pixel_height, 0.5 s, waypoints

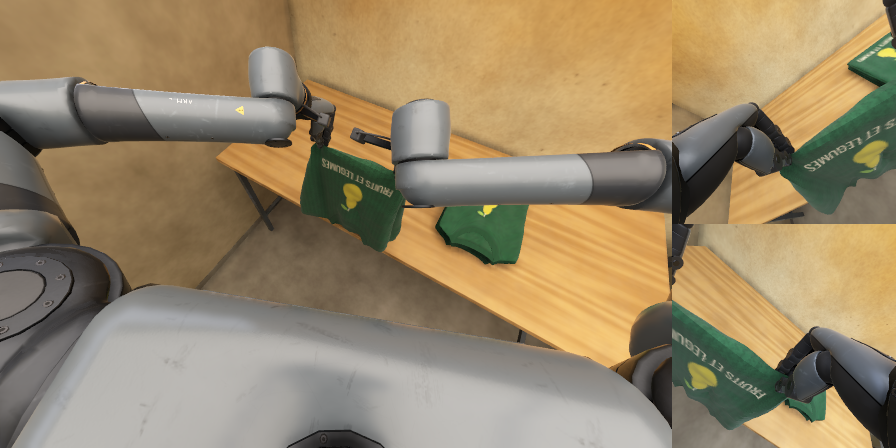R 147 401 343, 0 100 -1, 48 1 88, 2, tips 13 35 124, 24 53 126, 6 55 126, -13 46 120. L -33 400 448, 0 100 0, -48 0 -88, 0, tips 13 -39 123, 24 -49 125, 6 -53 125, -13 -47 121. Base. Head 9 62. Camera 793, 0 88 47, 100 0 0

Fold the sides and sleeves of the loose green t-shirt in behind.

R397174392500505500498t509541478i498472486m500485492r501496498 L321139393500505500500t509462478i498525487m500514492r500500500 B500500500
